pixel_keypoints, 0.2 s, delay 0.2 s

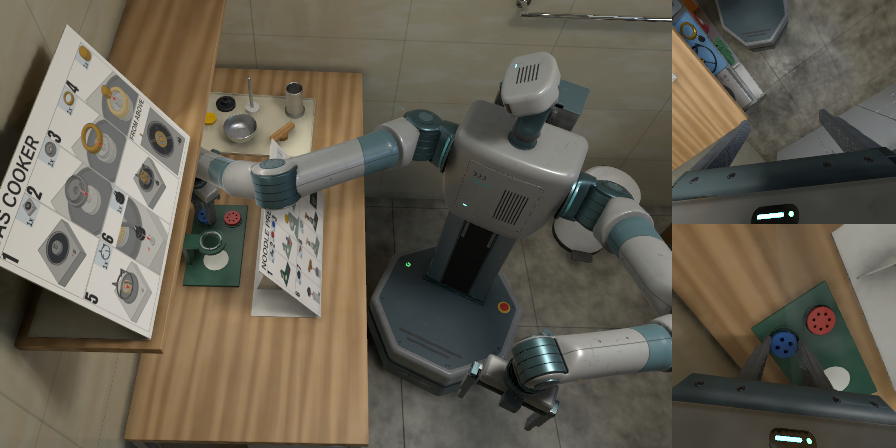R -391 -29 1748, -3 55 84, 75 56 -34, 48. L 318 363 1160, -4 54 84, 89 40 -22, 128. Base. Camera 1505, 4 -54 -84

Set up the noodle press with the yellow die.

R364451505363479504376494505 L675743500693797500623745500 B500500500
